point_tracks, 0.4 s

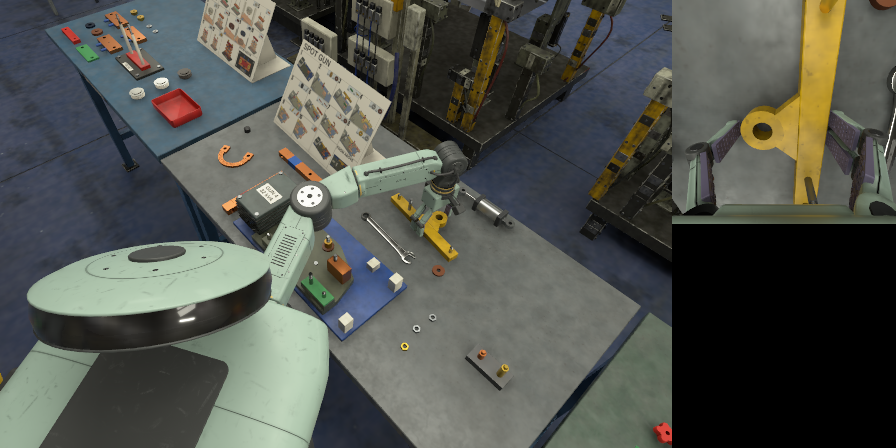R 280 -7 1268, 0 62 78, -84 42 -33, 103. Base. Camera 1005, 0 -62 -79
0: (439.1, 192.8, 1.174)
1: (447.4, 212.0, 1.289)
2: (414.8, 229.6, 1.248)
base: (0.000, 0.000, 0.000)

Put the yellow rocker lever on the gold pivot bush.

0: (439.1, 192.7, 1.174)
1: (444.8, 213.3, 1.286)
2: (417.4, 228.1, 1.251)
